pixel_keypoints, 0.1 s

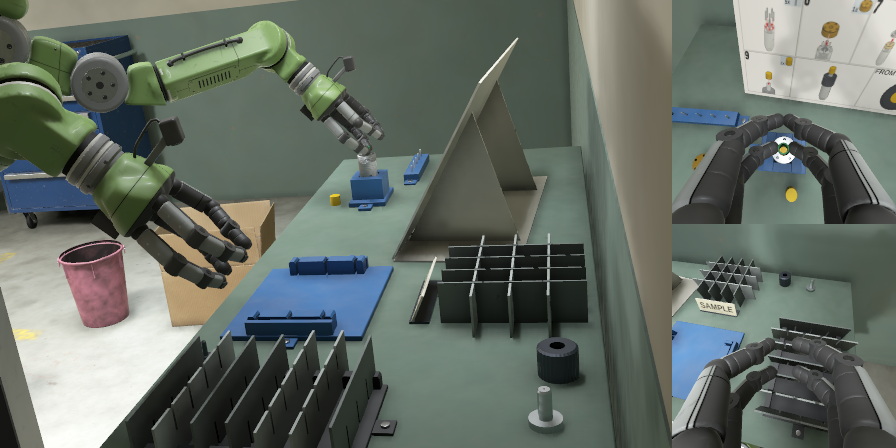R -114 36 866, 79 59 18, -2 32 -95, 17, tips 18 -16 146, 18 17 146, -18 17 146, -18 -17 146. L 64 -156 1532, 74 67 9, -19 34 -92, 0, tips 18 6 146, 18 -7 146, -18 -13 147, -18 13 147. Base. Camera 469, -12 -94 -32

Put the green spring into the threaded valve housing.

R296448500393540502388561497t500500500i500500500m500500500r500500500 L486308500532376496535370504t500511501i500490501m500496500r500505500 B500500500
